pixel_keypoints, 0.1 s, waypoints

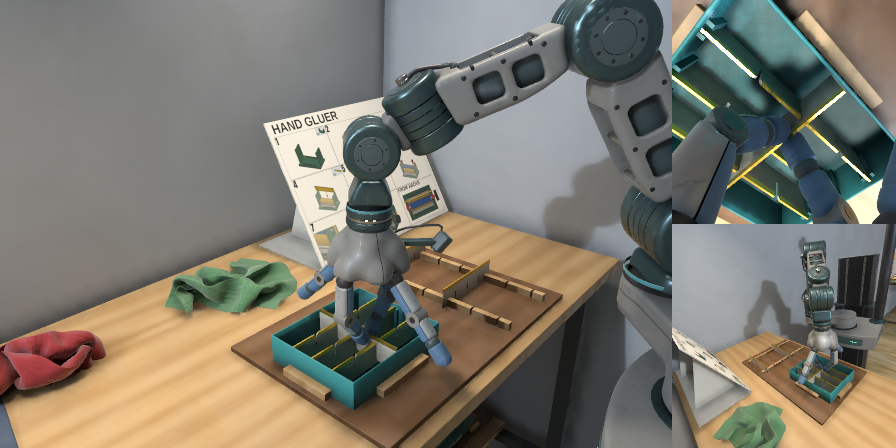R 42 149 789, 0 93 37, -69 27 -68, 0, tips 0 -7 156, 124 0 138, 0 8 157, -124 0 138. Camera 497, -2 -92 -38

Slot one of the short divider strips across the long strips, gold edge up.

R530549504534660504524669504t500511493i500500500m500485491r500500500
